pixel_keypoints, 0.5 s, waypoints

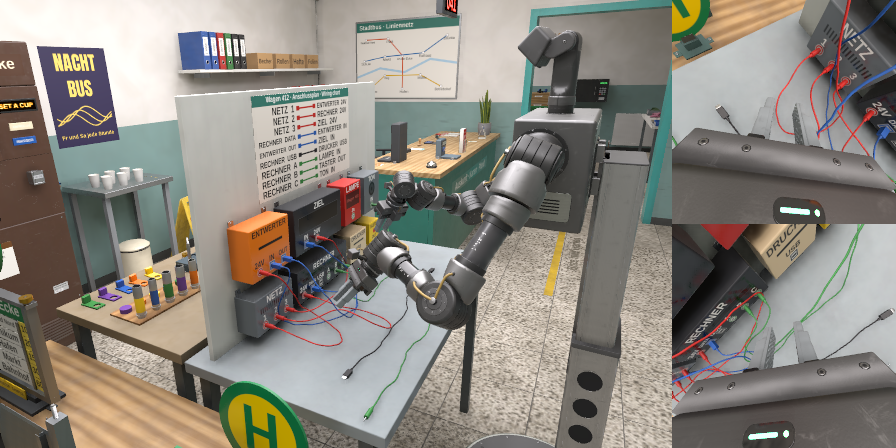R 166 14 1654, -30 71 64, 85 -10 51, 27. L 9 218 1294, -68 72 13, -20 -35 92, 27. Base. Camera 1622, -3 -95 -32

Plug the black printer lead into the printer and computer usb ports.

R586494563571523573583526560 L533600458504650442514662444 B500500500
